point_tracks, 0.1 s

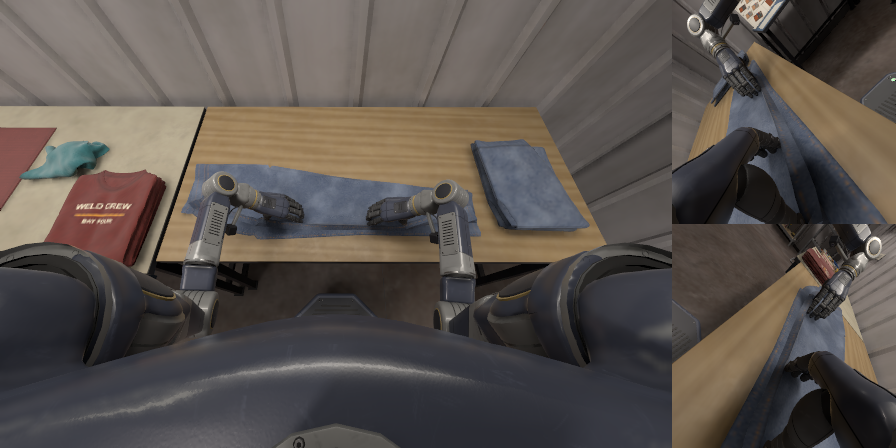R 172 -6 761, -1 26 97, -100 -3 0, 96, tips 15 -12 123, 21 106 124, 4 106 126, -13 107 122, -28 104 102. L -180 -17 766, 3 27 96, -100 -5 5, 96, tips 15 13 123, 21 -106 124, 4 -107 126, -13 -107 121, -27 -103 103. Base. Head 0 66. Camera 1537, 0 -41 -91
0: (395.2, 210.3, 0.645)
1: (402.8, 221.9, 0.761)
2: (368.7, 220.9, 0.761)
3: (0.015, -0.012, 0.123)
4: (0.021, 0.106, 0.124)
5: (0.004, 0.106, 0.126)
6: (-0.013, 0.107, 0.122)
7: (-0.028, 0.104, 0.102)
10: (272.0, 205.9, 0.651)
11: (265.8, 217.1, 0.769)
12: (299.3, 218.8, 0.764)
13: (0.015, 0.013, 0.123)
14: (0.021, -0.106, 0.124)
15: (0.004, -0.107, 0.126)
16: (-0.013, -0.107, 0.121)
17: (-0.027, -0.103, 0.103)
base: (0.000, 0.000, 0.000)
head: (0.001, 1.150)

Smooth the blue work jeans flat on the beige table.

0: (395.3, 211.2, 0.644)
1: (402.9, 222.6, 0.760)
2: (368.7, 221.7, 0.760)
3: (0.016, -0.012, 0.123)
4: (0.021, 0.106, 0.125)
10: (271.7, 207.3, 0.648)
11: (265.6, 218.4, 0.766)
12: (299.2, 220.1, 0.761)
13: (0.015, 0.012, 0.124)
15: (0.004, -0.106, 0.125)
17: (-0.028, -0.105, 0.102)
